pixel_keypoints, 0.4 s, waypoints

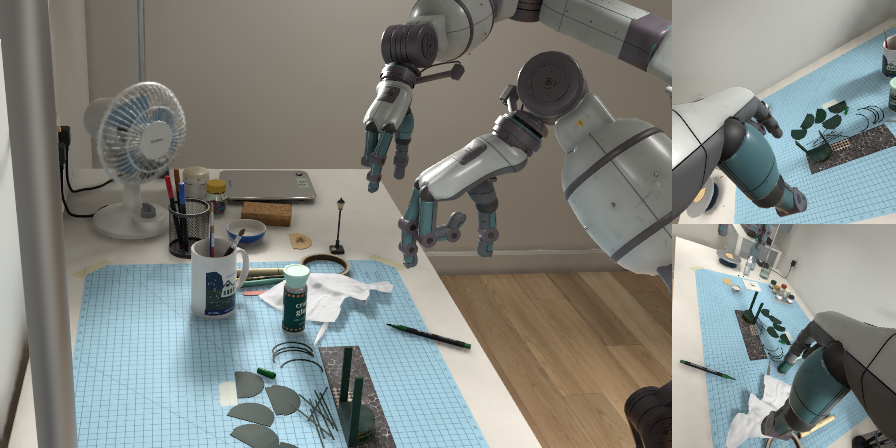R 90 -86 1531, -4 95 30, -48 24 -85, 60, tips 22 1 153, 22 110 155, 8 54 93. L 149 35 1142, -3 90 44, 95 -11 29, 61, tips 22 -1 153, 22 -110 155, 8 -54 93. Camera 1555, 8 -90 -42

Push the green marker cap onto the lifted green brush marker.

R526363470529457467515469479t501517490i503483482m500500500 L611428560621535560588549561t501482490i503517482m500500500
